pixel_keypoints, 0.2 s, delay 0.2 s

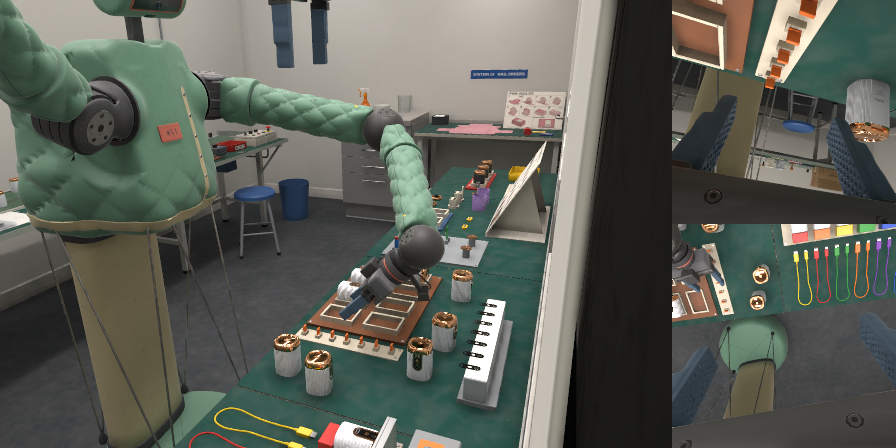R -44 -229 682, 3 94 33, -33 32 -89, 110. L 34 173 1073, -65 61 45, -31 33 -89, 70. Camera 624, -3 -94 -33

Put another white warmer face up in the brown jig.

R463121499 L552608414504677410515642418
